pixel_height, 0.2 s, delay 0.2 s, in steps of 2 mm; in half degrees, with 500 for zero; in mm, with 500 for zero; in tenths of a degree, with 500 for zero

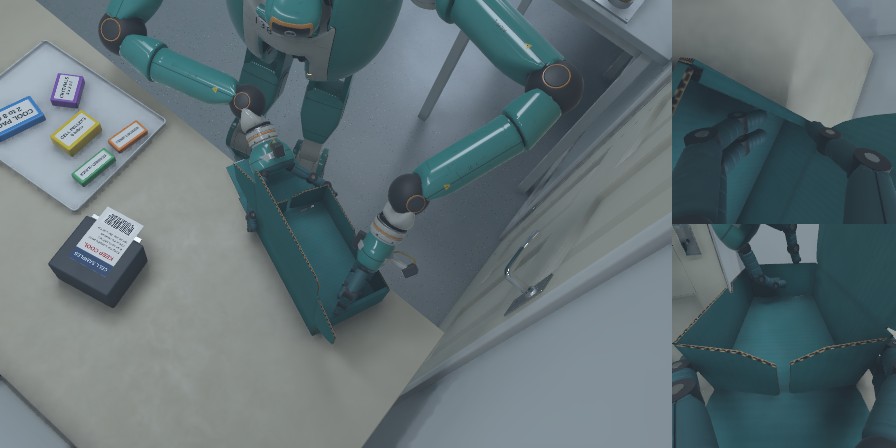R 97 1074 530, 45 34 -83, -87 -2 -49, 126, tips 0 -90 136, 12 90 136, -12 90 137. L 194 1046 343, -34 74 -58, -36 -67 -64, 40, tips 0 32 146, 12 -25 147, -12 -25 147. Base. Camera 1963, 15 89 42, 99 -17 0

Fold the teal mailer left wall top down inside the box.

R293211444500500500500t500502501i500497502m500500500 L344300454502503499487t500495499i500500500m500500500
